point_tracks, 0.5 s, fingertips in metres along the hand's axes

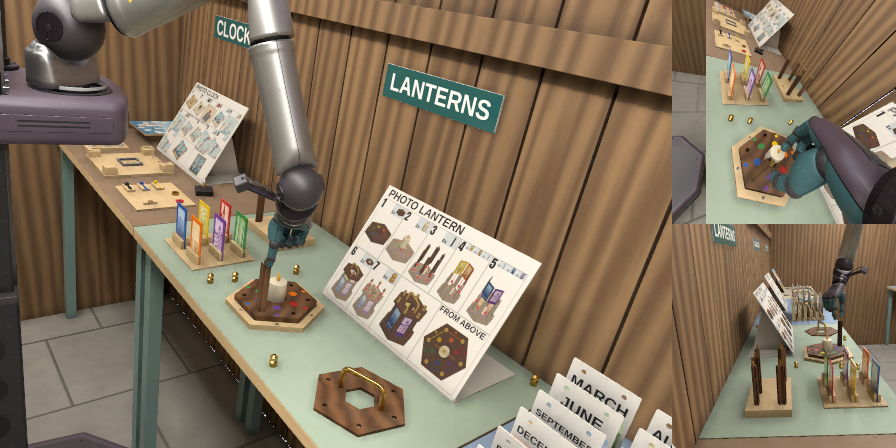R -128 63 1119, -31 85 42, 8 -42 90, 20, tips 15 22 124, 15 71 125, 6 43 74, -9 40 66, -21 39 59. Base. Camera 646, 16 -92 -37
0: (287.5, 202.7, 1.068)
1: (269.5, 259.2, 1.101)
2: (273.2, 249.7, 1.137)
3 thumb: (0.015, 0.022, 0.124)
4 index: (0.015, 0.071, 0.125)
5 middle: (0.006, 0.043, 0.074)
6 ring: (-0.009, 0.040, 0.066)
7 little: (-0.021, 0.039, 0.059)
base: (0.000, 0.000, 0.000)

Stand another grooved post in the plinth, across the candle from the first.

0: (291.4, 148.0, 1.105)
1: (274.4, 203.9, 1.141)
2: (282.5, 197.7, 1.176)
